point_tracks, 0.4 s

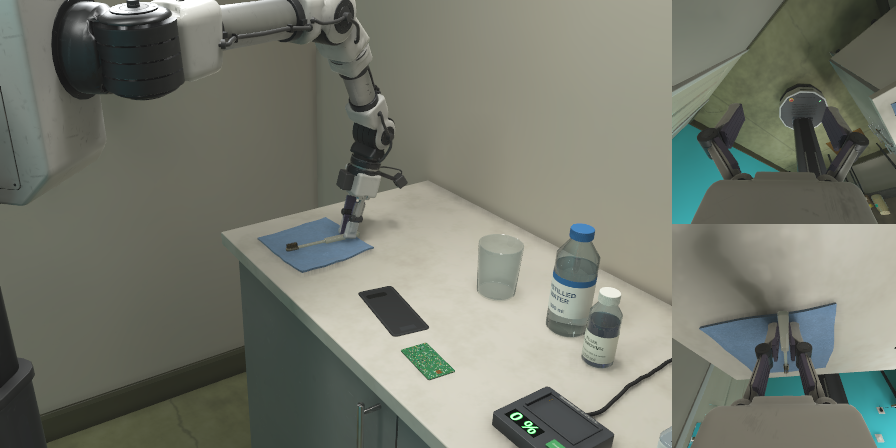R 26 12 1482, -23 92 32, 43 39 -82, 12. L -592 -364 1600, 0 90 44, 97 10 -21, 96. Camera 679, 0 -90 -43
0: (361.0, 175.1, 1.443)
1: (343.9, 225.6, 1.495)
2: (350.6, 231.6, 1.469)
10: (66.9, 8.9, 1.548)
11: (98.4, 64.7, 1.588)
12: (52.8, 61.9, 1.612)

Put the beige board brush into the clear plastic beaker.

0: (361.7, 153.7, 1.422)
1: (345.5, 206.7, 1.469)
2: (349.8, 210.3, 1.452)
10: (66.8, 8.9, 1.548)
11: (98.4, 64.7, 1.588)
12: (52.8, 61.9, 1.612)
